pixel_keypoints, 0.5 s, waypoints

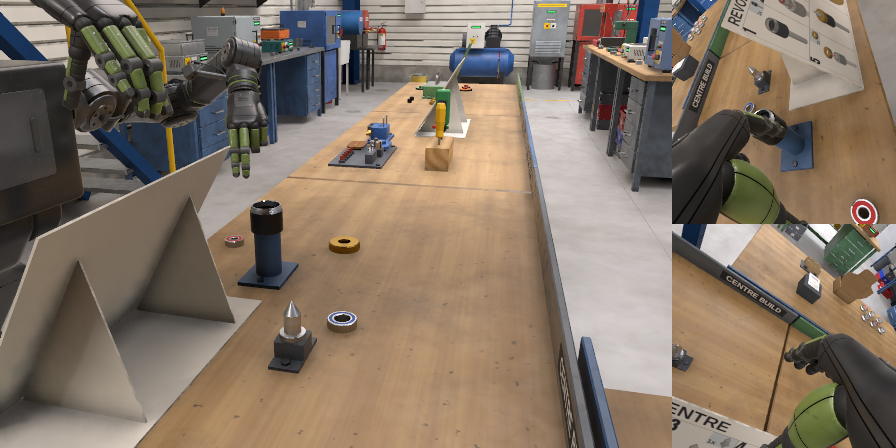R -236 -130 652, 0 94 33, 92 13 -37, 96, tips 15 -12 123, 21 106 124, 4 106 125, -13 107 122, -28 104 102. L -187 -118 1196, 0 94 33, -17 -33 93, 96, tips 15 12 123, 24 -105 124, 6 -106 125, -10 -40 66, -21 -39 60. Base. Camera 466, -1 -94 -33

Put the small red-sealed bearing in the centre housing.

R263140499236312499322321499 L397346519400427510402445529t500483501i500518501m500516500r499500500l500500500 B500499500
